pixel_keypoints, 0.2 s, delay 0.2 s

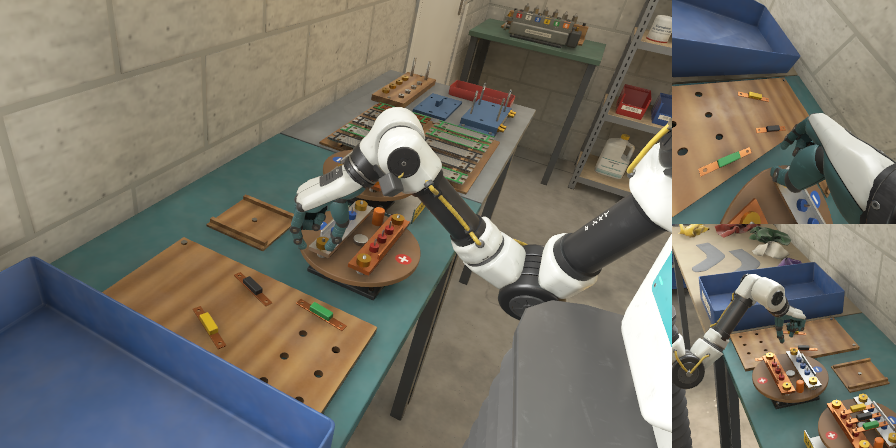R -33 32 825, -11 82 56, -99 -7 -10, 17, tips 15 25 124, 15 69 125, 6 43 73, -10 40 63, -22 40 57. Base. Camera 598, 12 -82 -56

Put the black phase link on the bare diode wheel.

R431458512436545518419553503t500500500i500500500m500500501r500500502l500500501 B500500500
